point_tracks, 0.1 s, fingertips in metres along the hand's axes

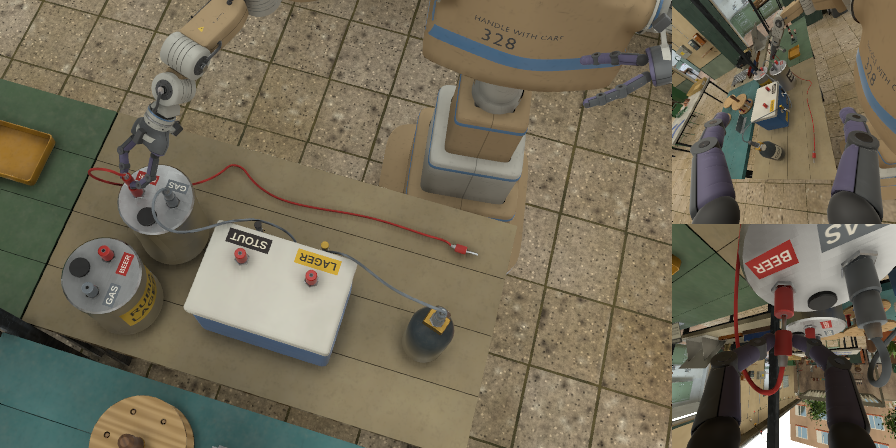R -440 -97 1519, -50 74 45, 71 65 -27, 15, tips 0 -16 146, 0 15 146. L 444 -252 1244, -91 14 40, 22 -65 73, 126, tips 0 75 146, 0 -74 147. Base. Camera 1703, 2 -35 -94
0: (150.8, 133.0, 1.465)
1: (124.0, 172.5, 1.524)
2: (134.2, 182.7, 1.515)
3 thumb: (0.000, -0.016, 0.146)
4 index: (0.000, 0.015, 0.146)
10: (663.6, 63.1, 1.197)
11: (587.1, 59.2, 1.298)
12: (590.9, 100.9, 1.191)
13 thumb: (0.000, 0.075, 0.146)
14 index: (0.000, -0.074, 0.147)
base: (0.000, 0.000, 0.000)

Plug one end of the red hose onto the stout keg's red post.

0: (150.9, 133.4, 1.466)
1: (126.2, 174.9, 1.523)
2: (132.2, 180.9, 1.518)
3 thumb: (0.000, 0.002, 0.138)
4 index: (0.000, -0.014, 0.131)
